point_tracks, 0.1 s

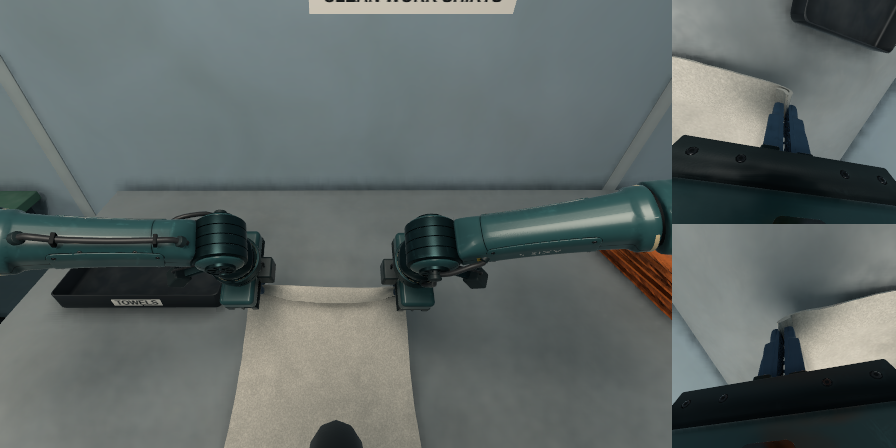R 114 112 589, -1 41 91, 0 91 -41, 4. L -140 110 591, 0 42 91, -1 -91 42, 4. Base. Head 0 40. Camera 1382, 0 -77 -64
0: (414.1, 266.0, 0.480)
1: (398.2, 279.4, 0.594)
2: (399.3, 292.7, 0.584)
10: (238.9, 264.4, 0.482)
11: (257.4, 278.1, 0.596)
12: (256.2, 291.3, 0.586)
base: (0.000, 0.000, 0.000)
head: (0.001, 0.699)

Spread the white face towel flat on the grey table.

0: (409.8, 262.7, 0.506)
1: (395.6, 277.5, 0.619)
2: (396.5, 288.1, 0.611)
10: (243.7, 261.1, 0.509)
11: (260.5, 276.0, 0.622)
12: (259.4, 287.3, 0.613)
